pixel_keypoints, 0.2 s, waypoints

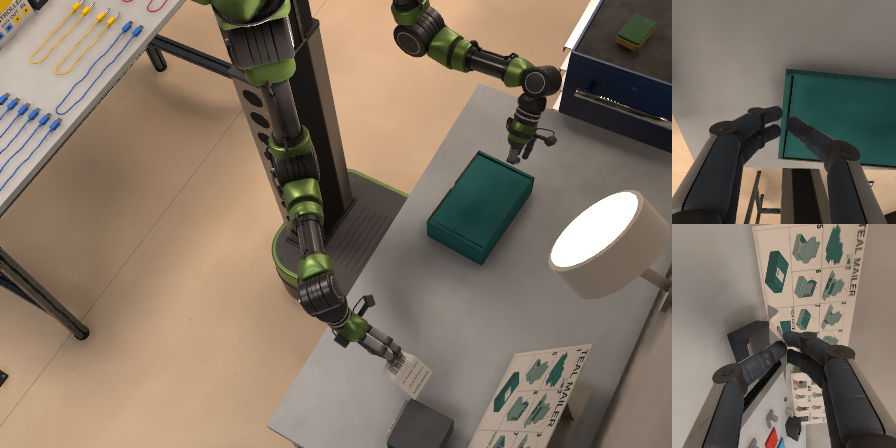R 126 294 1715, 80 59 10, 29 -24 -93, 0, tips 0 -5 144, 12 7 146, -12 6 146. L 468 -174 1983, 13 47 87, -58 75 -32, 4, tips 0 11 145, 12 -10 146, -12 -10 147. Base. Camera 1832, -12 -49 -86

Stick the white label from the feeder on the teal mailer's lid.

R529602511570650510573648511t500518490i500483492m500485493 L684357500680400500682393499t500500500i500500500m500500500 B500500500
